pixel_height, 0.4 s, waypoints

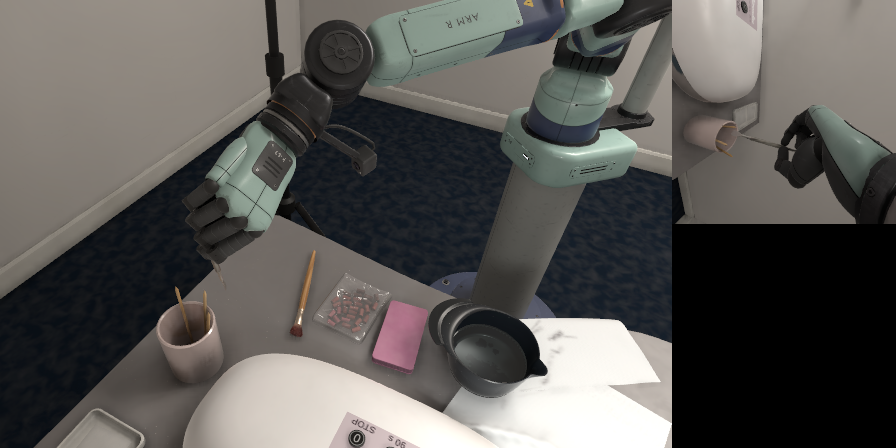R -141 352 363, -77 64 -4, 5 0 -100, 0, tips 17 36 106, 19 53 108, 7 45 63, -10 43 56, -22 42 51. Camera 573, 1 67 74, 100 -2 0

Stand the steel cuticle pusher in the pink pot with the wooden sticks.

R149259214508500508501t501507497i501493496r500500500l500500500
